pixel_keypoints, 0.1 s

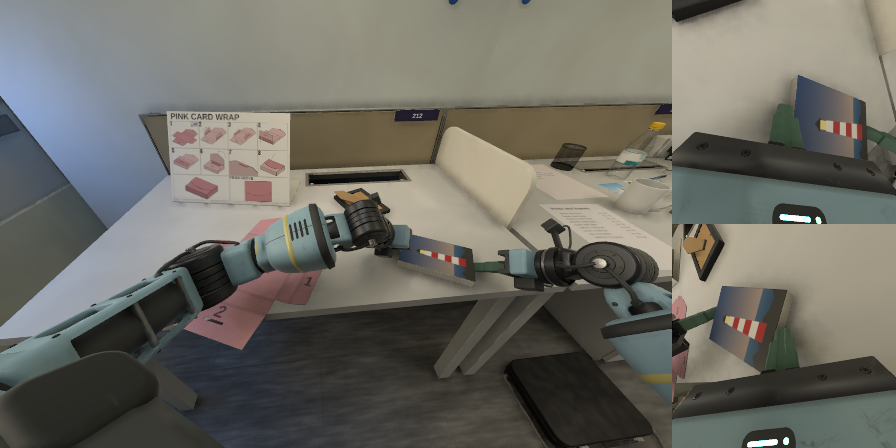R 343 103 531, -40 19 90, 90 26 34, 0. L 162 57 595, 51 28 81, 85 -1 -53, 0. Base. Camera 1178, 0 -79 -61

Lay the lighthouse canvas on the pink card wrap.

R699560506637558509644562510 L541517490563535482556534484 B500500500
